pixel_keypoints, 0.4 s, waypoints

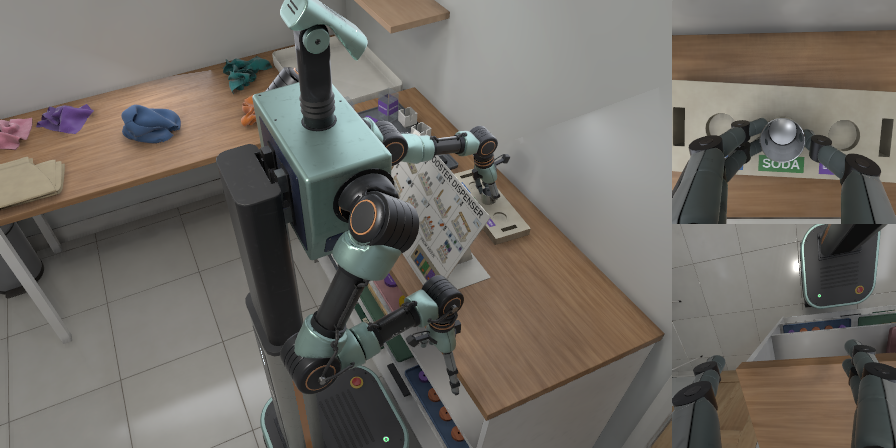R 252 336 1377, 10 77 63, -31 -58 76, 126, tips 0 -75 146, 12 74 147, -12 74 147. L 488 -96 1834, 28 61 74, 32 66 -67, 34, tips 0 25 145, 12 -25 146, -12 -25 146. Base. Camera 1315, -6 -71 -71

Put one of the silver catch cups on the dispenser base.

R604658500617743500590674500i500500500m500500500 L647418502654461505647450499t500487497i500510498m500510498 B500500500
